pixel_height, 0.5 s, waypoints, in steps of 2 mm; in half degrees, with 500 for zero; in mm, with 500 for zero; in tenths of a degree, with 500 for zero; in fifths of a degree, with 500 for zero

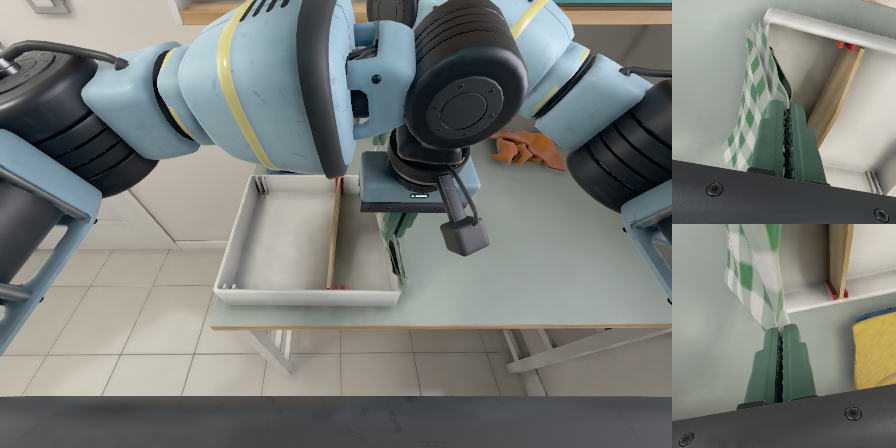R 84 285 435, 0 99 13, -100 0 -1, 2. L 82 282 213, 0 99 14, -100 0 1, 4. Base. Head 0 52. Camera 1278, 0 79 61, 100 0 0

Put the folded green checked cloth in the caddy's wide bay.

R378136496500500500498 L394227498500500500502 B510573498
